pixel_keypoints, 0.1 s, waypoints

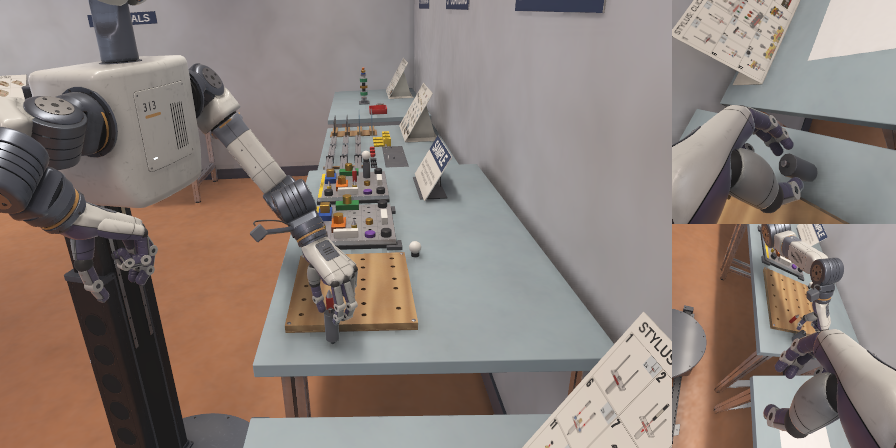R -300 82 710, 5 92 39, 54 -36 76, 39, tips 15 20 124, 24 74 126, 6 74 125, -10 40 66, -22 39 59. L -10 167 979, 5 92 39, -69 -25 68, 34, tips 15 -23 124, 24 -72 125, 7 -72 125, -10 -40 66, -21 -39 59. Base. Camera 589, -5 -92 -39

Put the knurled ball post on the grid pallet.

R264466500264602497303572502t499500500i500500500m500501500r500500500l500500500 L490554505486630501502643508t500492498i500505499m500504499r500500500l499500499 B500500500
